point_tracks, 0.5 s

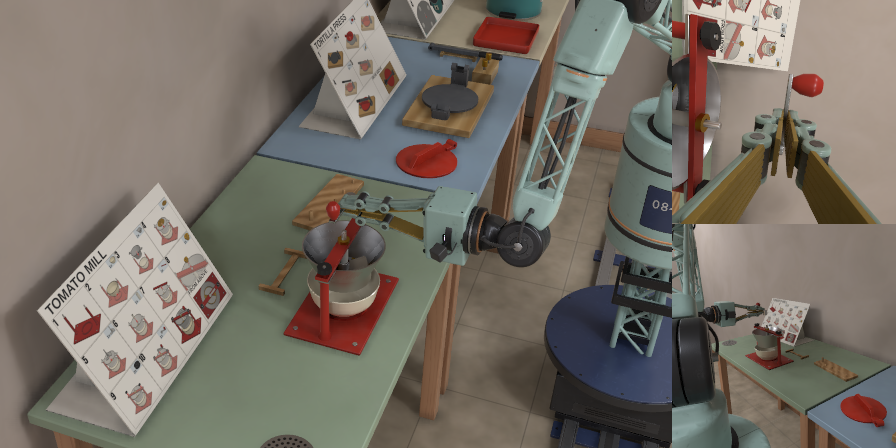R 30 -34 1719, -92 -19 36, -7 -80 -59, 4. Base. Camera 1270, 0 -81 -59
0: (408.7, 216.7, 1.676)
1: (350.7, 210.3, 1.726)
2: (350.0, 200.5, 1.712)
base: (0.000, 0.000, 0.000)

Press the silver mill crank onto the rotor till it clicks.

0: (402.9, 235.5, 1.704)
1: (344.6, 226.6, 1.745)
2: (344.6, 218.3, 1.734)
